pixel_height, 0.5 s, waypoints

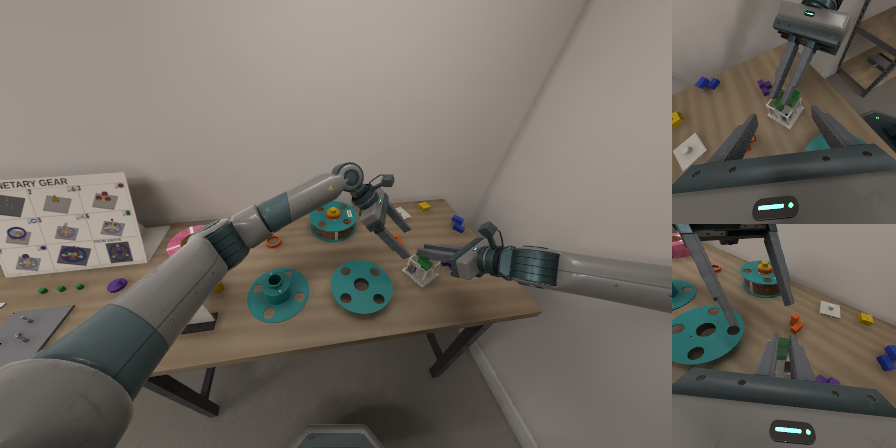R 266 503 449, -48 56 67, 82 0 58, 19. L 202 473 461, 68 71 -18, -25 0 -97, 100. Base. Head 0 41. Camera 607, 0 66 75, 100 0 0

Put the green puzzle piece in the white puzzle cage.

R423250097501500499498 L404239133 B500500500 E499500
